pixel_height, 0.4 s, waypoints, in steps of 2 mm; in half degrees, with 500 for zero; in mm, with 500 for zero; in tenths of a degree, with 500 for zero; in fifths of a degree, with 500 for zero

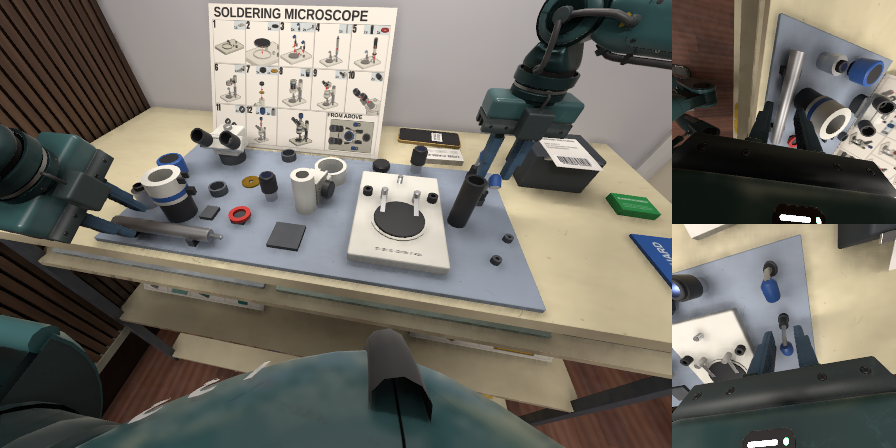R 271 250 369, 0 100 0, 98 0 -19, 28. L -301 262 265, 7 91 42, 17 -42 89, 30. Base. Head 10 46. Camera 1184, 0 72 70, 100 0 0

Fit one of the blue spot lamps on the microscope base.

R482190444500500499500 L128217461 B500500500 E499500
